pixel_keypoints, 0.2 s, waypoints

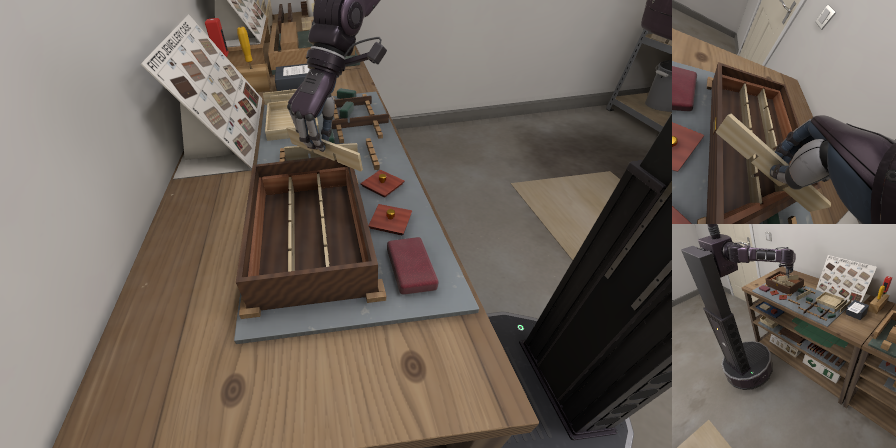R -27 -144 613, 11 70 71, -62 60 -50, 2, tips 13 30 104, 20 45 105, 6 45 105, -8 35 52, -18 34 47. Base. Camera 1319, -7 -73 -68

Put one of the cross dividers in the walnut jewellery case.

R477273505488373497481379500t501504498i500498499m500498499r500500500l500500500
